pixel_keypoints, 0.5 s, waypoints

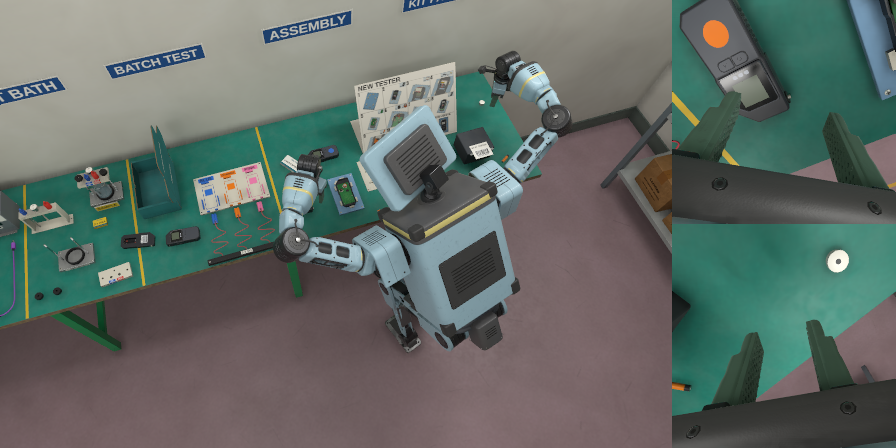R 659 -520 2080, 1 46 89, 26 -86 45, 38. L -93 -108 1910, 0 46 89, 91 37 -20, 70. Base. Camera 1733, -1 -46 -89

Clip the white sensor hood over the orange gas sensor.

R654278542645315541647300540 L473432500 B500500500
